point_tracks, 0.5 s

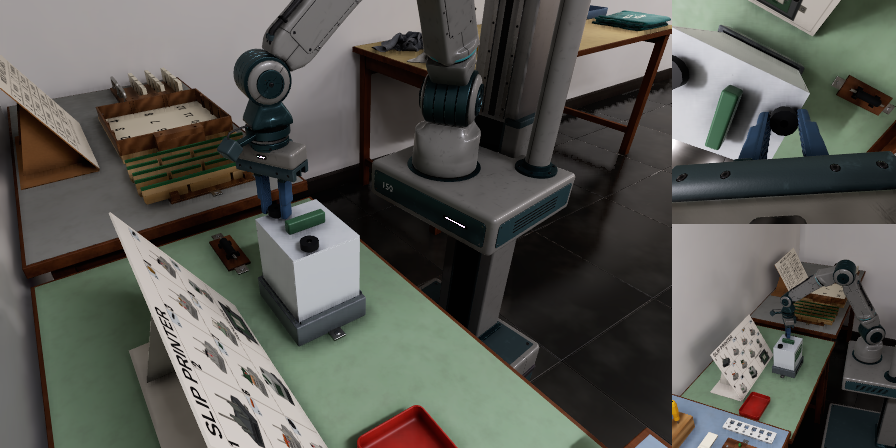R -103 -28 804, 2 83 55, -89 -24 39, 29. Base. Camera 610, -2 -83 -55
0: (268.4, 142.3, 0.738)
1: (287.4, 210.2, 0.795)
2: (263.6, 203.9, 0.814)
base: (0.000, 0.000, 0.000)

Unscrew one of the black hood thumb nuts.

0: (268.4, 142.3, 0.738)
1: (280.8, 205.7, 0.808)
2: (269.9, 208.6, 0.800)
